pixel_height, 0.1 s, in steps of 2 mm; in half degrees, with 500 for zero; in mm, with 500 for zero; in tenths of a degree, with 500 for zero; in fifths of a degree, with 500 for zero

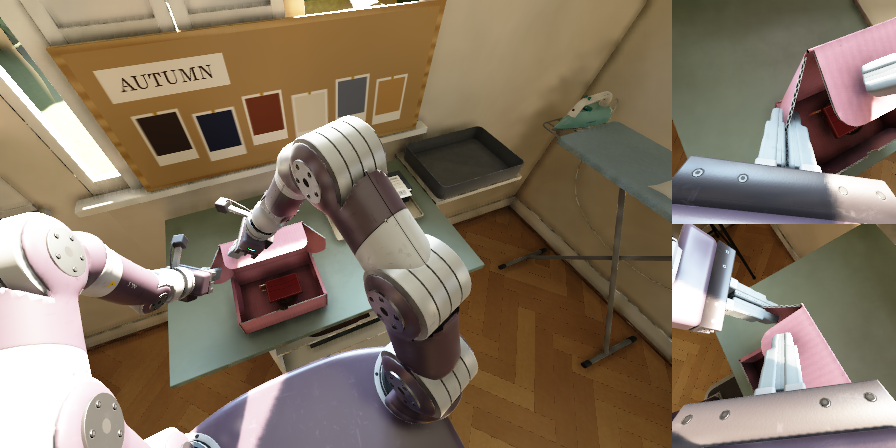R -247 601 393, -62 79 0, -1 -1 100, 0. L -315 662 369, 14 78 61, 97 0 -23, 6. Base. Head -22 51. Camera 1644, 0 78 63, 100 0 0

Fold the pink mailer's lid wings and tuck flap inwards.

R240257529502497500501 L213272491500500500499 B500500500
